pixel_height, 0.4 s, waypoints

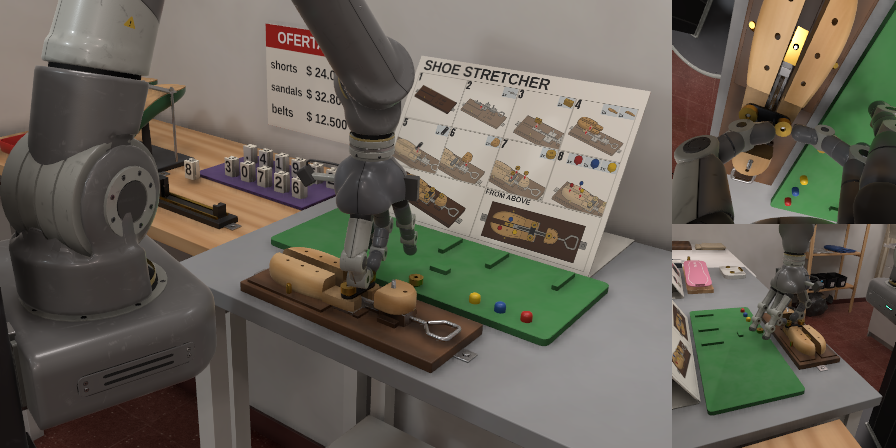R 50 496 997, 0 100 0, 34 0 94, 18, tips 0 -22 157, 30 108 169, 0 19 159, -30 109 169. Camera 547, 0 39 92, 100 -1 0

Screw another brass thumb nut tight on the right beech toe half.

R368273051500473501483t500502500i500517488m500497501r500515489
